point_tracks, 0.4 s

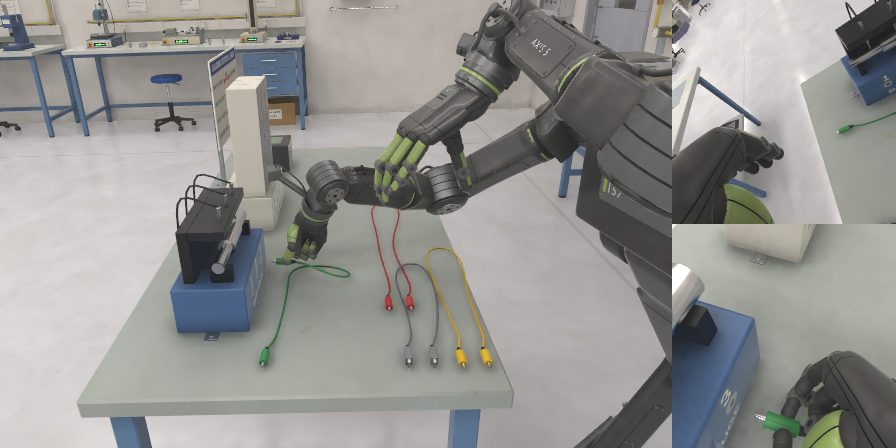R -106 87 1104, -42 90 8, 4 -7 100, 2, tips 18 35 106, 19 59 107, 6 45 62, -10 43 56, -22 42 51. L 120 -50 723, 3 91 41, 98 -11 17, 96, tips 15 12 123, 21 -106 124, 4 -106 125, -13 -107 122, -28 -104 102. Base. Camera 1446, -3 -91 -41
0: (307.4, 212.3, 1.094)
1: (282.4, 266.1, 1.093)
2: (283.8, 264.5, 1.114)
3: (0.018, 0.035, 0.106)
4: (0.019, 0.059, 0.107)
5: (0.006, 0.045, 0.062)
6: (-0.010, 0.043, 0.056)
7: (-0.022, 0.042, 0.051)
10: (427.3, 96.0, 0.673)
11: (464.6, 181.7, 0.732)
12: (382.4, 190.4, 0.713)
13: (0.015, 0.012, 0.123)
14: (0.021, -0.106, 0.124)
15: (0.004, -0.106, 0.125)
16: (-0.013, -0.107, 0.122)
17: (-0.028, -0.104, 0.102)
base: (0.000, 0.000, 0.000)

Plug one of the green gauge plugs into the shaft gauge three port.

0: (297.1, 209.5, 1.093)
1: (272.6, 263.4, 1.094)
2: (274.3, 262.0, 1.114)
3: (0.020, 0.040, 0.104)
4: (0.020, 0.053, 0.104)
10: (427.3, 96.0, 0.673)
11: (464.6, 181.7, 0.732)
12: (382.4, 190.5, 0.713)
